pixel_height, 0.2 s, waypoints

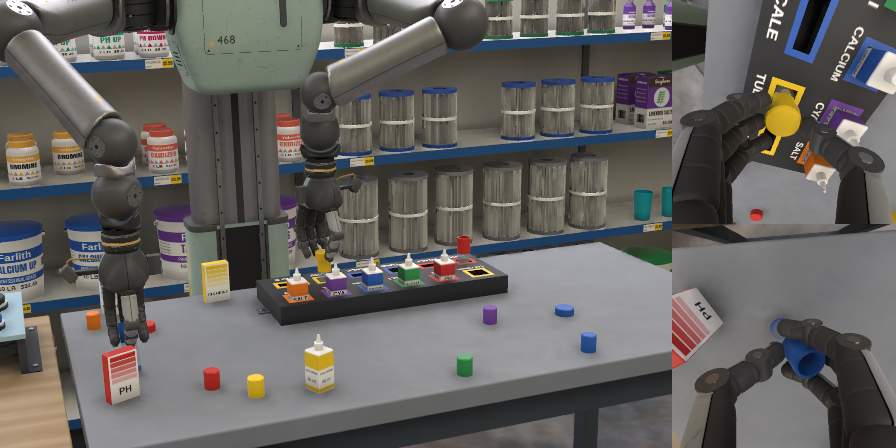R -342 548 1420, 0 100 -1, -34 1 94, 18, tips 0 -7 140, 23 4 141, 0 29 149, -23 3 141. L -40 511 1768, -1 100 0, 56 0 -83, 29, tips 0 23 145, 23 -21 146, 0 -24 147, -23 -18 146. Base. Camera 608, -1 25 97, 100 3 0

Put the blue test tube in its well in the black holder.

R129337061500500500486t500498502i500506503m500480494r500506503 L322249097500500500485t500497500i500500500m500505499r500501500 B500500500
